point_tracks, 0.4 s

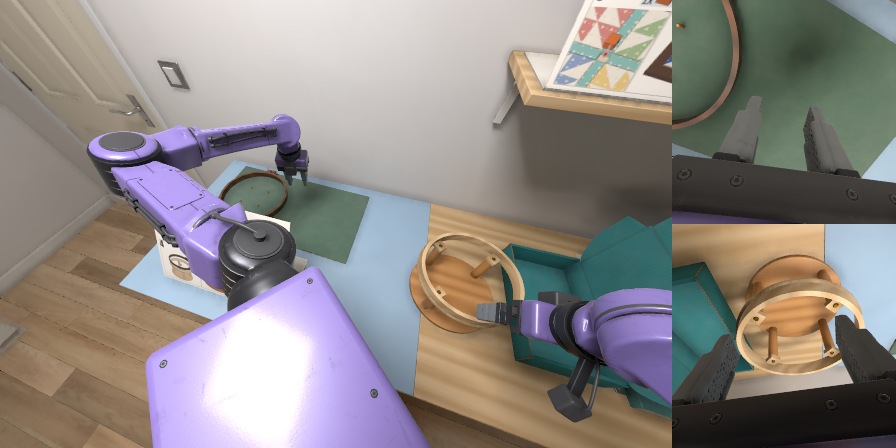R 320 175 403, 10 32 94, -96 -23 18, 94. L -134 -152 785, 2 47 88, 100 4 -5, 42. Base. Head 58 54. Camera 1534, 0 -59 -80
0: (573.1, 328.3, 0.290)
1: (548.5, 330.2, 0.393)
2: (479.0, 310.5, 0.413)
10: (290.0, 154.1, 0.679)
11: (305.6, 179.9, 0.784)
12: (288.1, 179.3, 0.786)
base: (0.000, 0.000, 0.000)
head: (1.018, 0.935)

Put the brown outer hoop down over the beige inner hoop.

0: (573.0, 328.0, 0.290)
1: (548.5, 330.1, 0.393)
2: (479.0, 310.4, 0.414)
10: (276.4, 161.4, 0.763)
11: (290.9, 187.1, 0.859)
12: (274.9, 186.2, 0.861)
head: (1.017, 0.935)
